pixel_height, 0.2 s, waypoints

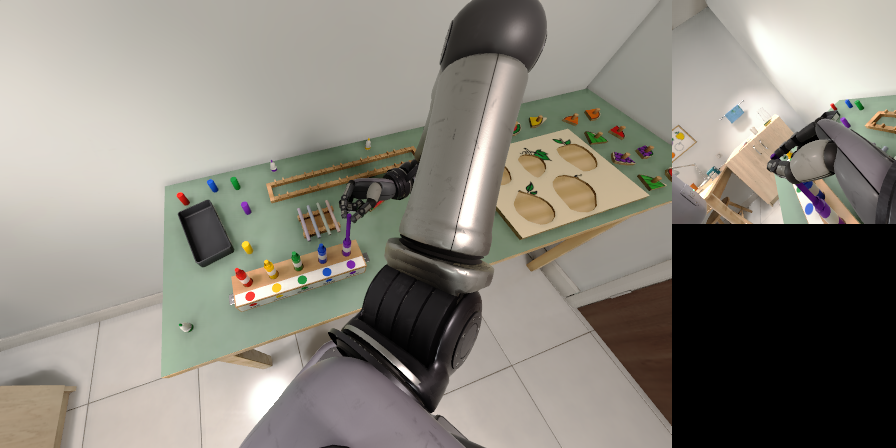R 25 390 259, -41 -3 -91, -91 1 41, 0, tips 12 31 105, 13 48 105, 5 37 59, -8 34 52. Base. Head -48 58. Camera 579, 0 85 52, 100 0 0

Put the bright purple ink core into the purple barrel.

R348226145500500500501t500503499i500496499m500500500r500500501 B500500500 E500500
